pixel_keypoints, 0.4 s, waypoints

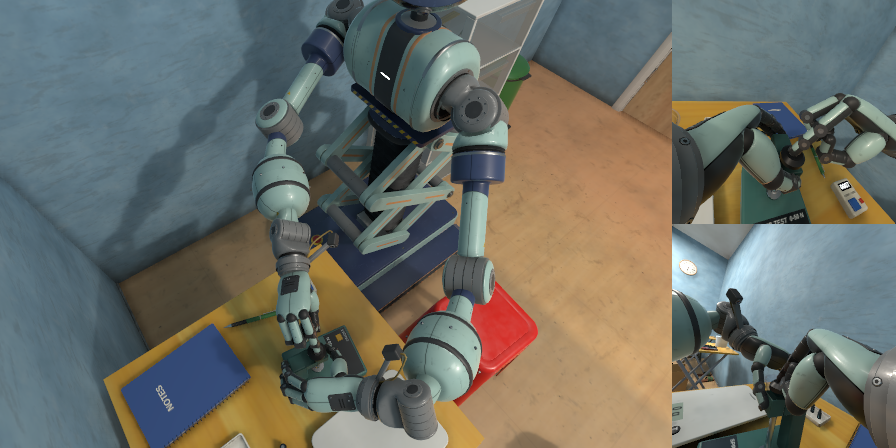R -36 220 667, 31 94 16, -18 22 -96, 0, tips 21 44 80, 17 50 125, 6 44 75, -10 40 66. L -48 248 687, -35 -22 91, 90 -34 27, 67, tips 15 -10 125, 21 -92 125, 4 -92 125, -12 -92 122. Camera 828, 3 -56 -83

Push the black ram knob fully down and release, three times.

R456582465480671467478680467t501501500i501495498m500499500r500500500 L495762501491685498455711503t501480498i500513500m500506500r500503500
